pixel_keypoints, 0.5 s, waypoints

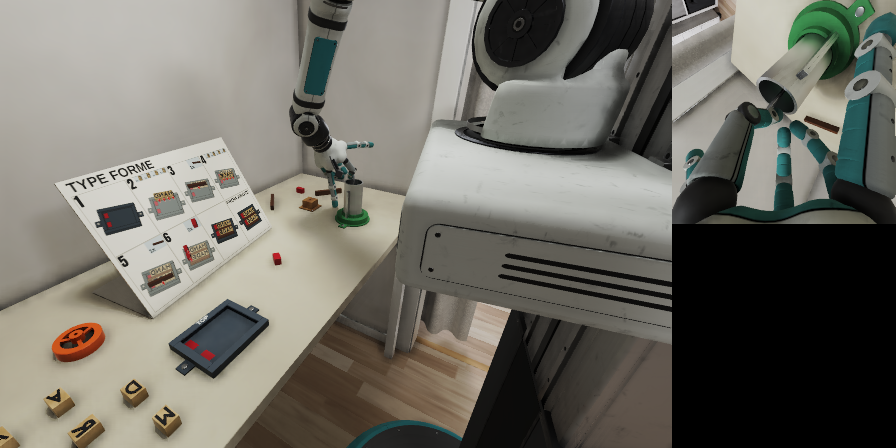R 31 -158 970, 44 42 79, -74 -32 59, 14, tips 0 -15 146, 110 -36 132, 9 12 146, -9 12 147, -113 -36 129. Base. Camera 1316, 2 -88 -47

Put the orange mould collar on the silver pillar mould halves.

R479368398508416393490407420t500480500i503499497m512516500r488517500l500500500 B500500500
